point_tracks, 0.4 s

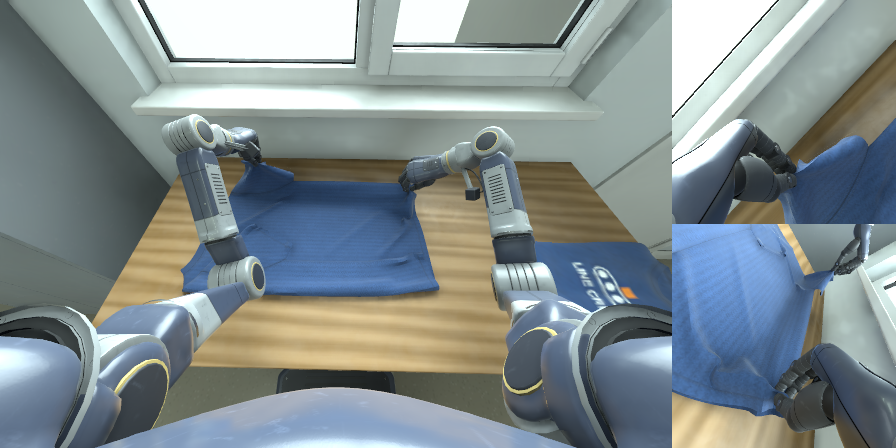R 233 -111 694, 1 27 96, -100 -9 3, 0, tips 16 44 121, 20 58 125, 3 57 125, -12 51 122, -28 53 109. L -237 -187 661, 0 38 93, -25 90 -36, 0, tips 15 -40 125, 21 -52 126, 6 -50 126, -13 -47 122, -28 -48 109. Base. Head 0 56. Camera 1388, 0 -56 -83
0: (424.9, 167.5, 0.578)
1: (413.5, 187.6, 0.693)
2: (407.0, 187.1, 0.694)
3: (0.016, 0.044, 0.121)
4: (0.020, 0.058, 0.125)
5: (0.003, 0.057, 0.125)
6: (-0.012, 0.051, 0.122)
7: (-0.028, 0.053, 0.109)
10: (238.5, 128.2, 0.549)
11: (253.4, 162.2, 0.657)
12: (255.9, 156.8, 0.664)
13: (0.015, -0.040, 0.125)
14: (0.021, -0.052, 0.126)
15: (0.006, -0.050, 0.126)
16: (-0.013, -0.047, 0.122)
17: (-0.028, -0.048, 0.109)
base: (0.000, 0.000, 0.000)
head: (0.000, 0.976)

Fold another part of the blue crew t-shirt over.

0: (424.9, 167.7, 0.579)
1: (413.5, 187.7, 0.694)
2: (407.0, 187.2, 0.695)
3: (0.019, 0.070, 0.108)
4: (0.020, 0.039, 0.117)
5: (0.005, 0.047, 0.121)
6: (-0.012, 0.052, 0.122)
7: (-0.028, 0.054, 0.109)
10: (238.8, 128.5, 0.550)
11: (253.6, 162.3, 0.658)
12: (256.1, 157.0, 0.665)
13: (0.020, -0.078, 0.104)
14: (0.019, -0.029, 0.115)
15: (0.005, -0.039, 0.120)
17: (-0.028, -0.049, 0.109)
